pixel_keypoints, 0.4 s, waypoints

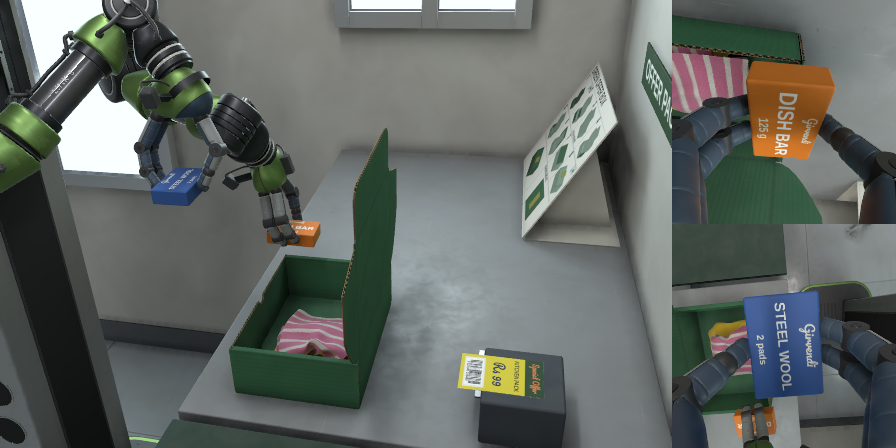R -218 -63 975, -3 98 19, -97 -7 24, 49, tips 0 -32 144, 12 34 147, -12 33 147. L -76 8 1216, 32 86 39, 21 -47 86, 46, tips 0 33 145, 12 -30 146, -12 -30 146. Base. Camera 724, -5 -88 -47

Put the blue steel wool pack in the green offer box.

R347304500365434501330431498t500524493i500479495m500479495 L476444442498531441491553449t500476493i500521493m500522493
